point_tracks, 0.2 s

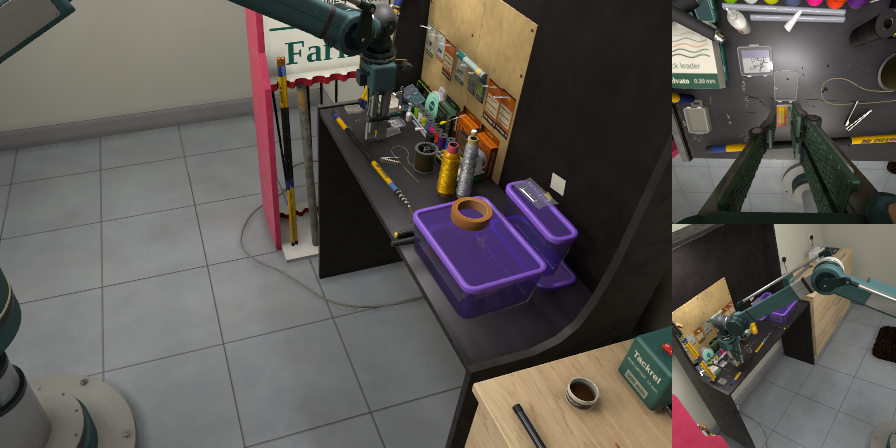R 107 -272 1621, -1 75 66, 30 63 -72, 24. Camera 889, 1 -76 -66
0: (375.2, 87.9, 1.543)
1: (370.1, 122.6, 1.637)
2: (375.5, 130.6, 1.606)

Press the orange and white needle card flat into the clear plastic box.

0: (375.2, 87.8, 1.543)
1: (369.8, 122.1, 1.639)
2: (375.9, 131.0, 1.604)
